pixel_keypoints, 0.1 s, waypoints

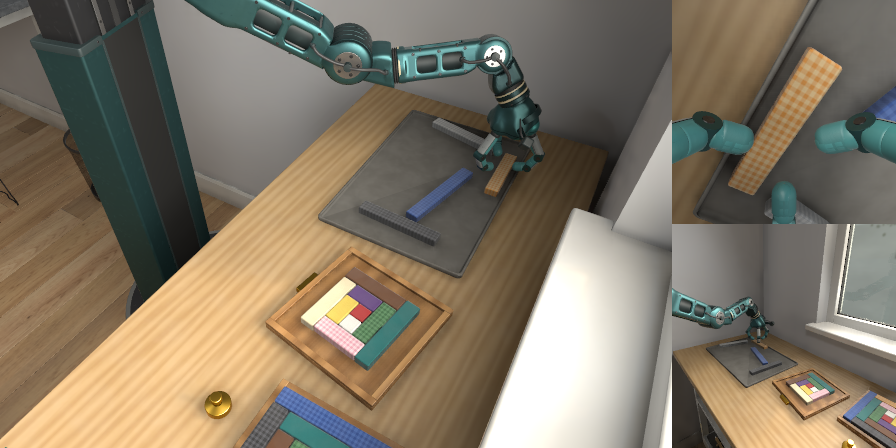R 347 -125 1089, 0 71 70, -86 -36 36, 48, tips 0 -32 136, 28 16 137, -28 16 137. Base. Camera 1473, 0 -71 -70

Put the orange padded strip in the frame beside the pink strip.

R673350513677429511644413513t500500500i500500500m500500500 B500500500
